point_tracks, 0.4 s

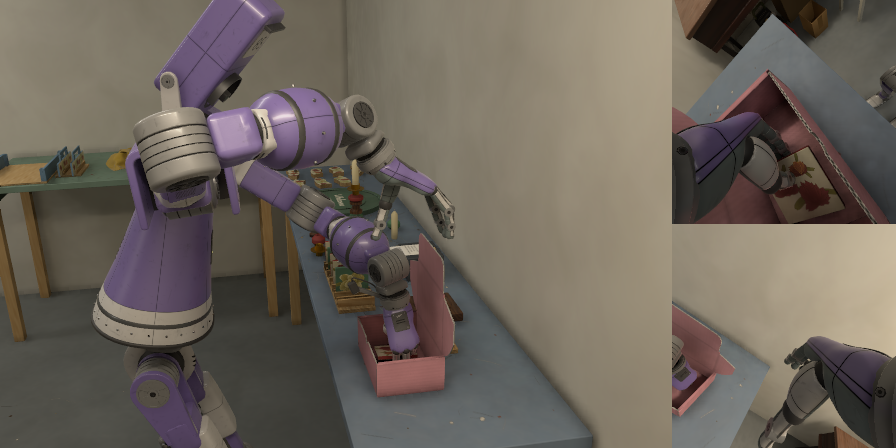R 126 12 1130, 3 94 34, 99 -8 14, 96, tips 15 -12 123, 21 106 124, 4 106 125, -13 107 122. L 139 295 1511, 9 62 78, -24 -75 62, 16, tips 14 -30 124, 23 -61 126, 6 -63 125, -10 -42 56. Base. Camera 1624, -3 -94 -34
0: (410.0, 160.8, 1.089)
1: (375.7, 232.7, 1.122)
2: (442.6, 227.1, 1.137)
3: (0.015, -0.012, 0.123)
4: (0.021, 0.106, 0.124)
5: (0.004, 0.106, 0.125)
6: (-0.013, 0.107, 0.122)
10: (395.6, 327.3, 1.417)
11: (394.3, 346.7, 1.522)
12: (399.0, 360.7, 1.500)
13: (0.014, -0.030, 0.124)
14: (0.023, -0.061, 0.126)
15: (0.006, -0.063, 0.125)
16: (-0.010, -0.042, 0.056)
base: (0.000, 0.000, 0.000)

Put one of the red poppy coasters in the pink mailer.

0: (410.0, 160.9, 1.089)
1: (375.7, 232.9, 1.121)
2: (442.6, 227.3, 1.137)
10: (392.6, 310.9, 1.415)
11: (394.8, 340.9, 1.507)
12: (400.6, 355.8, 1.472)
13: (0.015, -0.027, 0.124)
14: (0.023, -0.065, 0.125)
15: (0.006, -0.067, 0.125)
16: (-0.010, -0.040, 0.065)
